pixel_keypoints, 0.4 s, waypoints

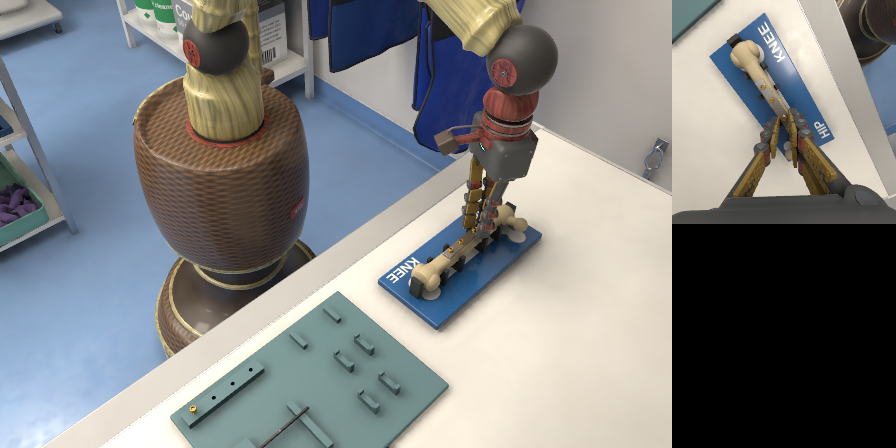R 223 -3 914, 0 70 72, -24 -70 68, 14. Base. Camera 730, 0 -70 -72

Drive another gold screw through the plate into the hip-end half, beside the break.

R654402504650496512628488495 B500500500
